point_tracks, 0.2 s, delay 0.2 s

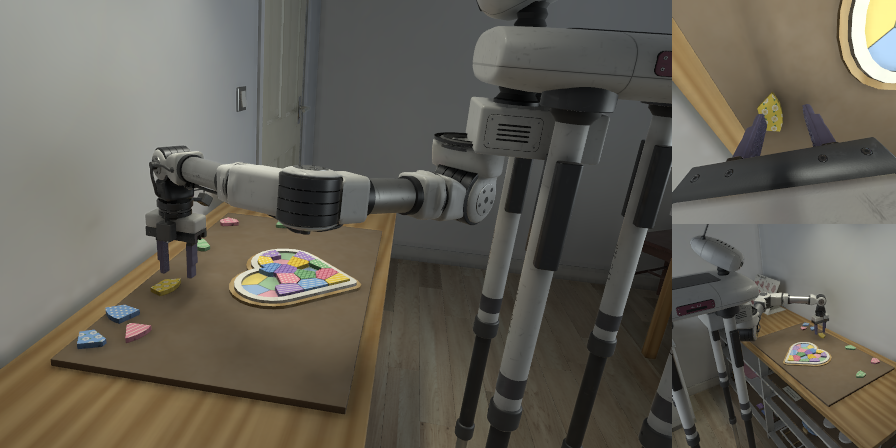R -328 94 1027, -6 95 32, 96 14 -23, 52. Base. Camera 1332, 7 -94 -33
0: (174.6, 213.2, 0.988)
1: (161.9, 265.3, 1.035)
2: (192.5, 270.9, 1.019)
base: (0.000, 0.000, 0.000)

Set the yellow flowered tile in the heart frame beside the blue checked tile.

0: (164.3, 221.0, 0.992)
1: (152.8, 272.0, 1.041)
2: (181.3, 278.9, 1.019)
